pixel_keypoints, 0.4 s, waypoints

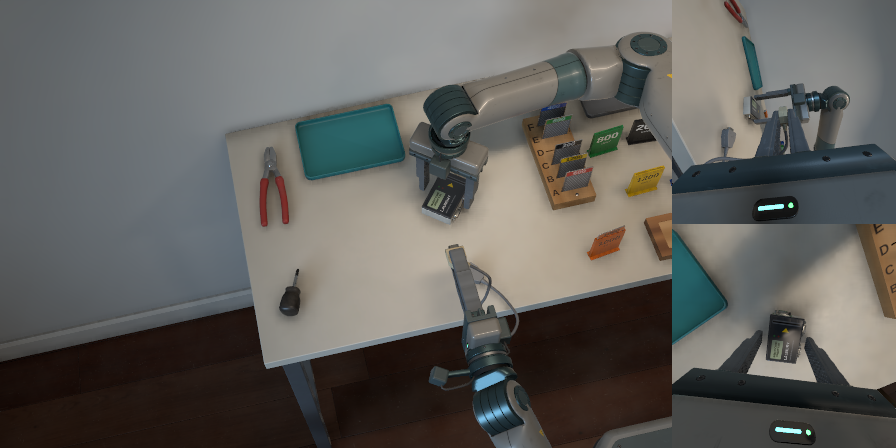R 206 -61 1641, 9 46 88, 88 39 -29, 79. L 203 59 1467, -19 -85 49, -9 -48 -87, 14. Camera 1473, -8 -46 -88

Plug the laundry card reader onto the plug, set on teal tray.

R610402502585437502633467502 L639648500620548504619555496
